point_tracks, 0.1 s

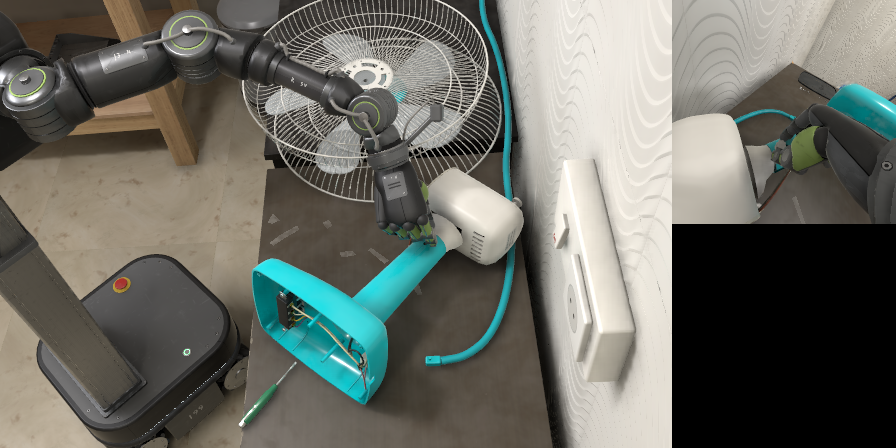R 149 12 1227, 44 55 71, -1 79 -61, 8, tips 16 34 113, 19 68 113, 6 50 62, -12 47 55, -26 45 51. Camera 1102, -13 -60 -79
0: (400.0, 186.5, 1.142)
1: (427.8, 223.4, 1.236)
2: (428.9, 237.7, 1.218)
3: (0.016, 0.034, 0.113)
4: (0.019, 0.068, 0.113)
5: (0.006, 0.050, 0.062)
6: (-0.012, 0.047, 0.055)
7: (-0.026, 0.045, 0.051)

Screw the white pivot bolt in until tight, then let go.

0: (417.2, 188.8, 1.126)
1: (424.5, 223.2, 1.233)
2: (434.0, 237.4, 1.215)
3: (0.016, 0.030, 0.113)
4: (0.019, 0.069, 0.113)
5: (0.006, 0.049, 0.064)
6: (-0.012, 0.047, 0.057)
7: (-0.026, 0.045, 0.054)
